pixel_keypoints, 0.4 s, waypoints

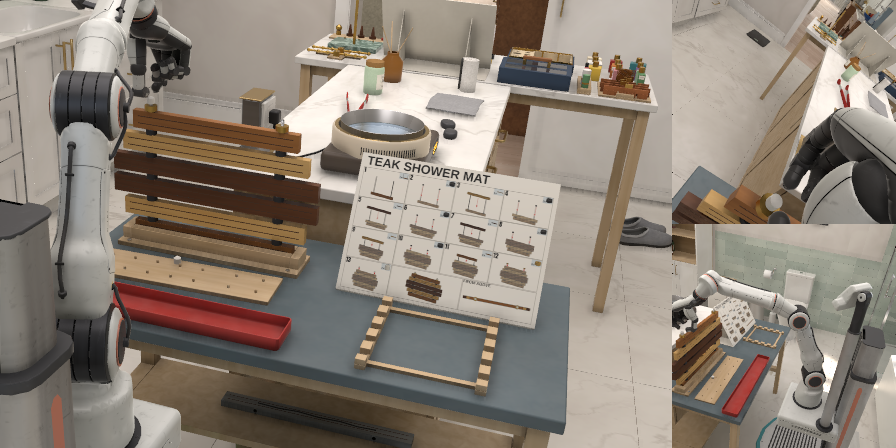R -395 -275 1786, -8 91 41, 27 -37 89, 14, tips 25 41 154, 24 92 157, 9 62 105, -14 58 93, -30 56 84. Base. Camera 856, 7 -91 -41

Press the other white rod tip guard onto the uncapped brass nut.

R299226460297314462304310460t500502500i501498499m500500499r500500500l500499501 B500500501
